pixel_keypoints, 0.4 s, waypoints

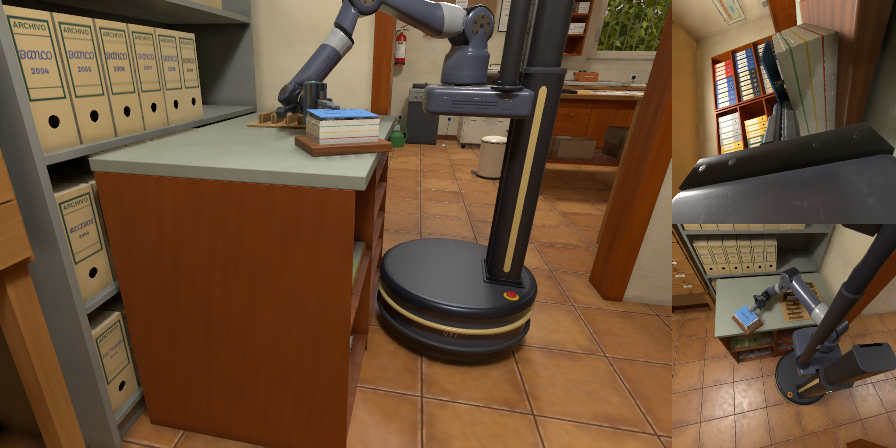R -5 -284 963, 54 37 -75, -4 91 42, 1. Base. Camera 968, 1 -93 -38

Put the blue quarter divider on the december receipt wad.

R474320501497321499497338502 B500500500
